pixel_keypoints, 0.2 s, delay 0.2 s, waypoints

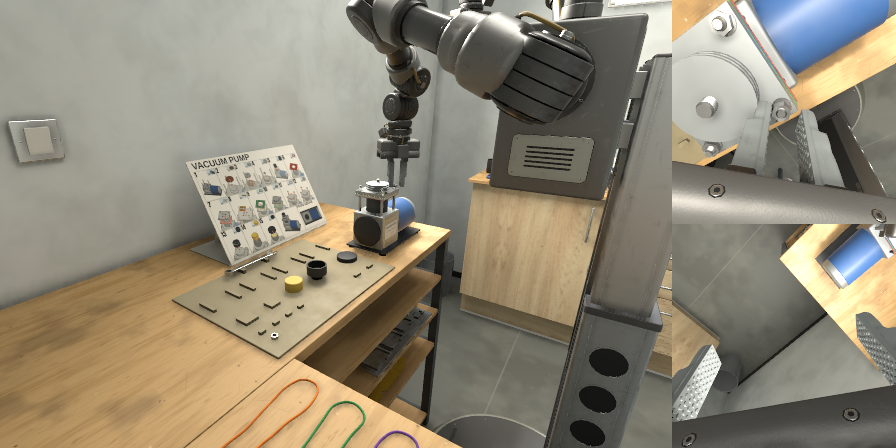R 377 -482 1080, -1 94 34, -91 13 -39, 110. L 174 -120 1071, 0 94 34, 99 -6 15, 22. Base. Camera 444, 0 -94 -34

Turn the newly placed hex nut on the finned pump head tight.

R633182500 L562370499562431508558435489 B500500501
